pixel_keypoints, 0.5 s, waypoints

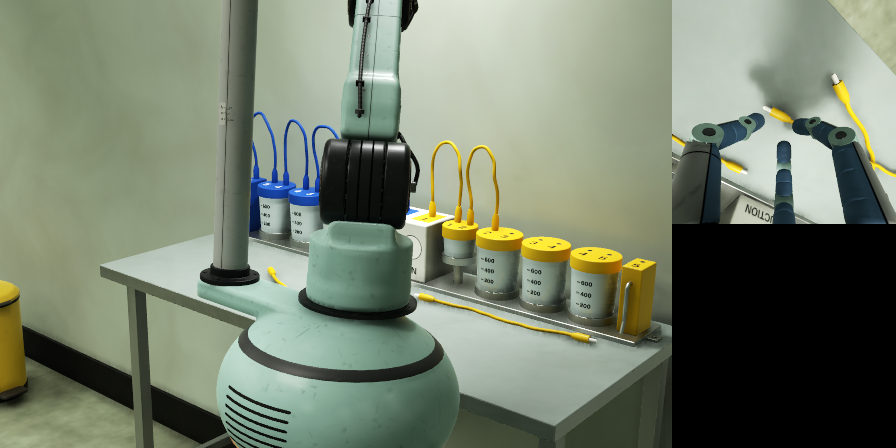R 73 123 1810, 3 97 24, -83 -11 55, 32, tips 0 -34 147, 17 10 147, -16 10 147. Base. Camera 676, 0 -96 -27

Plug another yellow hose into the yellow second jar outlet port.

R537538510551628510525623511t500500500i500500500m499500500 B500500500
